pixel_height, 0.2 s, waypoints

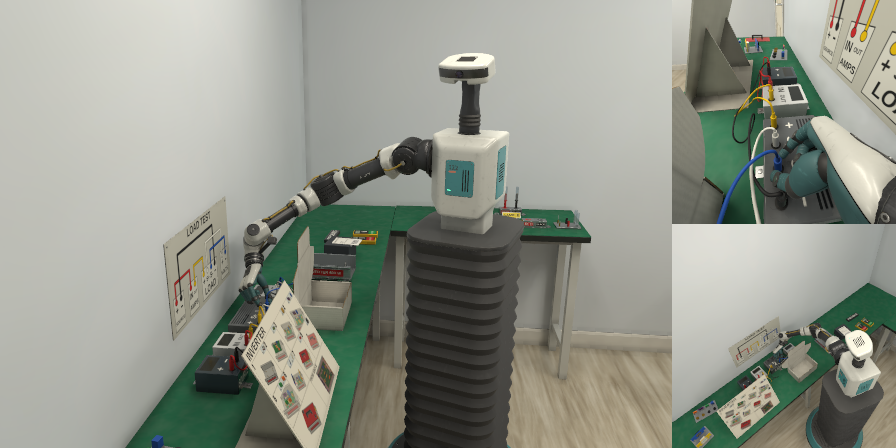R -239 837 1837, 49 82 -30, -55 2 -83, 9, tips 15 30 125, 16 64 126, 7 44 72, -10 41 64, -21 40 59. Base. Camera 920, 0 30 96, 100 1 0

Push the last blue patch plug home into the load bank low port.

R261299095500500500501t500499500i500500500m500500501r500500501l500500501 B500500500
